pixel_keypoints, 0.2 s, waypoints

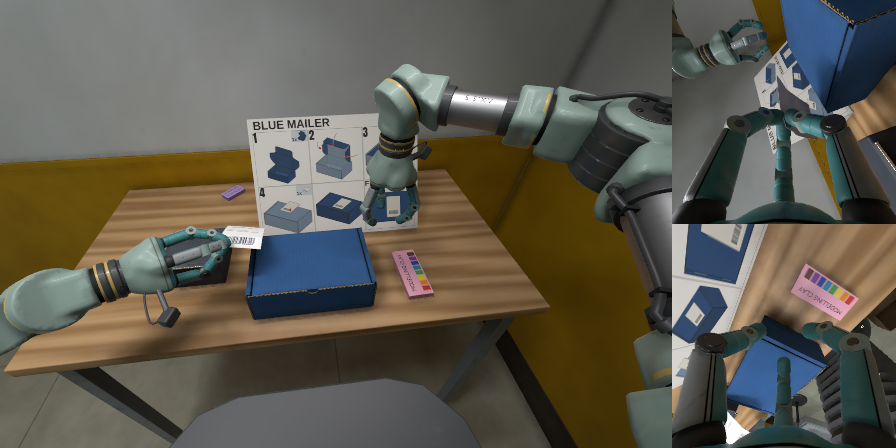R 103 -22 610, 0 72 70, 13 69 -71, 48, tips 0 -32 147, 28 16 147, -28 16 147. L -203 37 519, 77 -29 57, -1 89 46, 0, tips 0 9 145, 6 -4 144, -6 -4 144. Base. Camera 1320, 0 -74 -67

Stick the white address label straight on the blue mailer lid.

R555410499544466503551501496t500500500i500500500m500500500 L320569500396537497393523497t500495497i494504496m507504496 B500500500
